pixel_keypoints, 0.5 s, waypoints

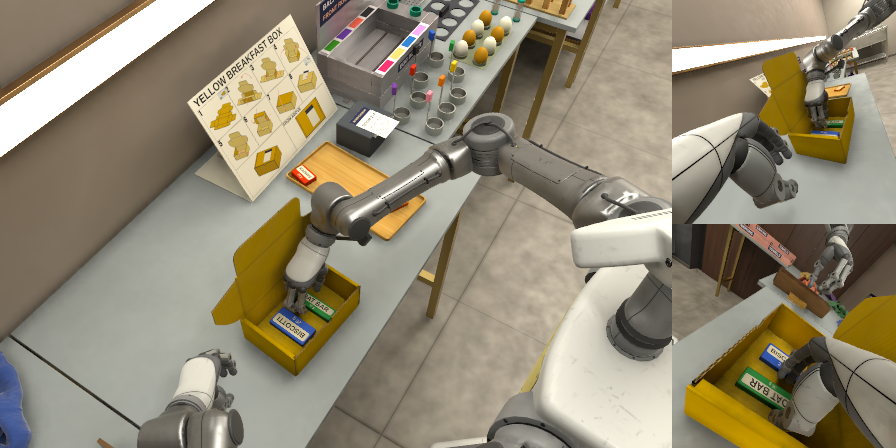R -59 162 1323, 0 63 78, -61 62 -50, 45, tips 14 20 134, 26 81 136, 7 81 135, -11 43 71. L -196 291 1087, 21 38 90, 15 90 -41, 30, tips 15 -27 134, 25 -73 135, 6 -74 135, -11 -44 71. Base. Camera 1969, 0 -62 -78

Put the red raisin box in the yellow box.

R475523442490563444465589448t500500500i500500500m500500500r500501499 L365722500393760499391714501t500500500i500500500r500500500 B500500500
